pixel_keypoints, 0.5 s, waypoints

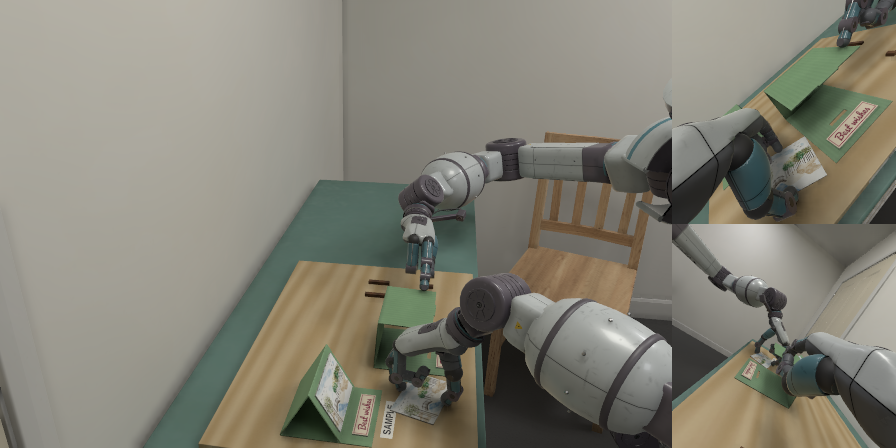R 174 133 1286, -12 98 -15, -20 -18 -96, 0, tips 45 96 117, 40 136 150, 8 50 80. L 153 293 1054, 3 92 39, 88 16 -44, 41, tips 22 -16 147, 22 -100 148, 8 -55 93. Camera 719, -1 -92 -40

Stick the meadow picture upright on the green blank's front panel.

R585509500580592500580591500t500500500i500499500m500500500 L588668503598759506573748500t502495492i501504494m500500500
